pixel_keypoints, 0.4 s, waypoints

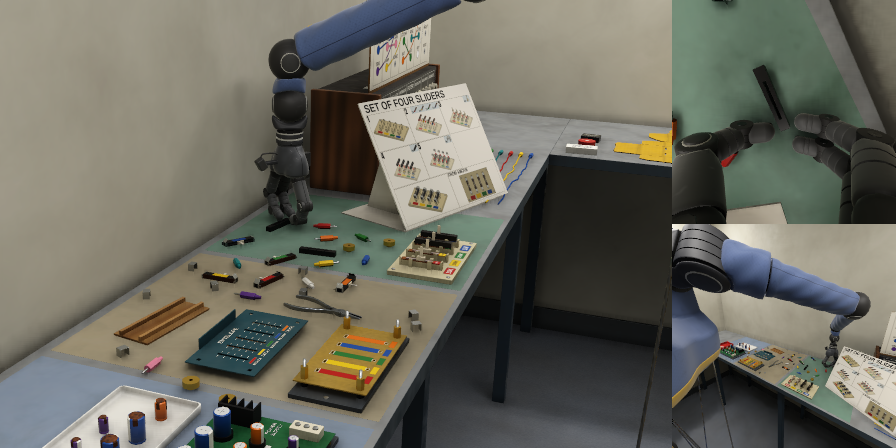R -104 -8 1924, -1 95 31, -53 -27 80, 22, tips 0 -23 159, 15 21 160, -15 22 160. Base. Camera 1465, 2 -95 -32

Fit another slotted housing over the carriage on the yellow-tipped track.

R453419501457499502450493499i500500500m500501500 B500500500
